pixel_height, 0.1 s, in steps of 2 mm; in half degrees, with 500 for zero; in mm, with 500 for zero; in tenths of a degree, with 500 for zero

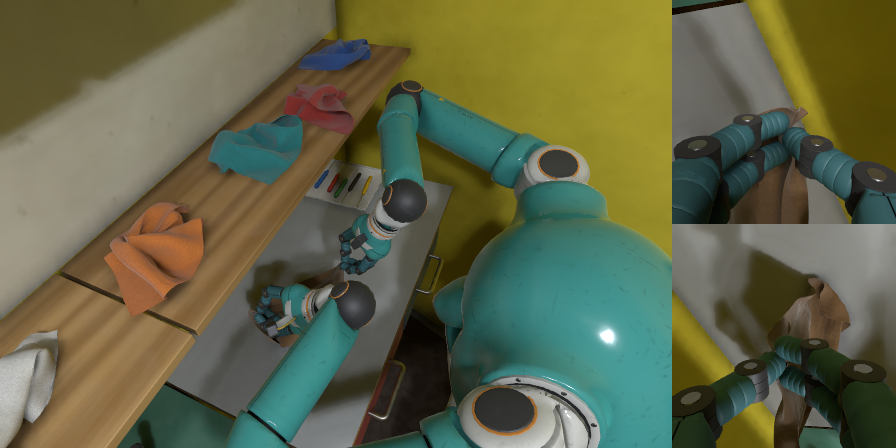R -23 659 536, -44 88 20, 51 42 -75, 0, tips 0 -8 146, 12 2 147, -12 4 147. L -187 656 417, -74 58 34, -27 -72 64, 0, tips 0 8 146, 12 -5 147, -12 -3 148. Base. Camera 1659, -5 71 70, 100 7 0

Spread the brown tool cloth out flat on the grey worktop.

R339248507512490511501t500508497i500493497m500493497 L262305509513493502500t500491496i500507497m500508496 B500500500
